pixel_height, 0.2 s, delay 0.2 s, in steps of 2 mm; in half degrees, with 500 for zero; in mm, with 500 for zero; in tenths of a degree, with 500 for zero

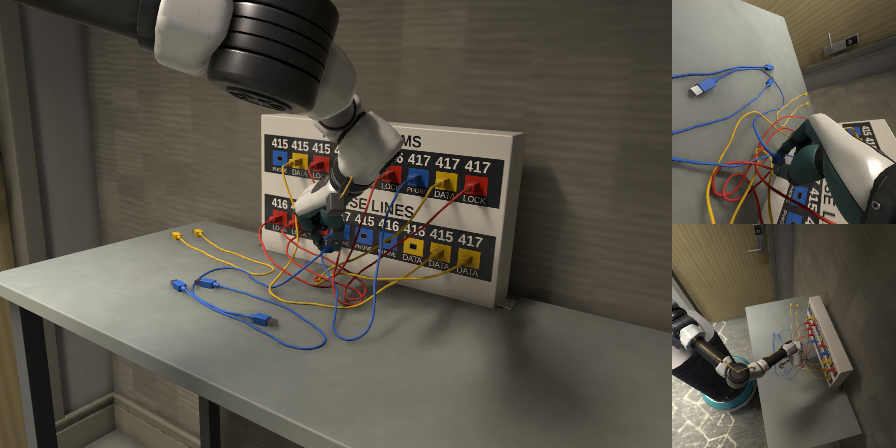R -9 271 879, 20 88 43, -91 0 42, 4, tips 12 31 126, 17 55 127, 6 44 67, -10 41 60, -21 40 54. Base. Camera 1219, 1 26 97, 100 -3 0

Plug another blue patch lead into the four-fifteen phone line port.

R338238475508517500496t503514496i501488496m500500499r500501499l500501500 B500500500
